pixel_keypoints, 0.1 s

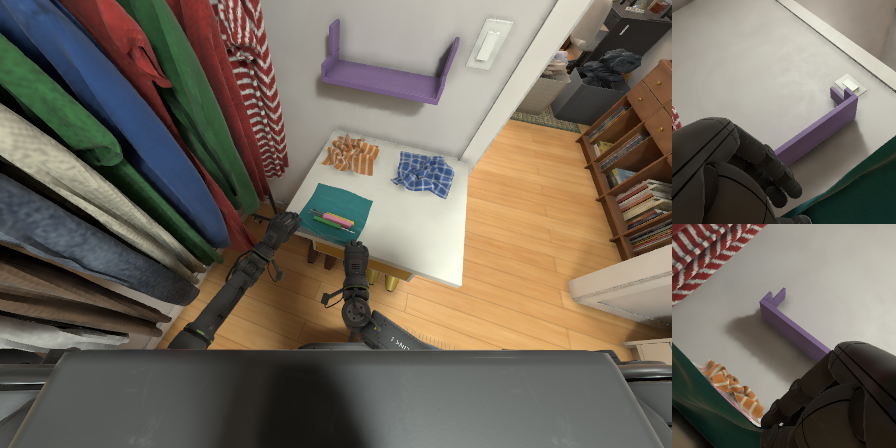R 39 65 660, 1 -33 95, 2 -94 -33, 0, tips 13 33 105, 18 43 106, 4 39 106, -10 39 102, -24 40 92. L -119 -6 699, 54 -42 73, -24 75 62, 13, tips 13 -25 104, 18 -50 105, 3 -52 105, -11 -50 102, -24 -52 92. Base. Head 0 57. Camera 1457, 2 -54 -84

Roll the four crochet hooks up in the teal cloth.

R515562500t502514495i499491497m500497498r500500500l500501500 L432523501460502498462493507t500496500i500505500m500505500r500506500l501506500 B500500500
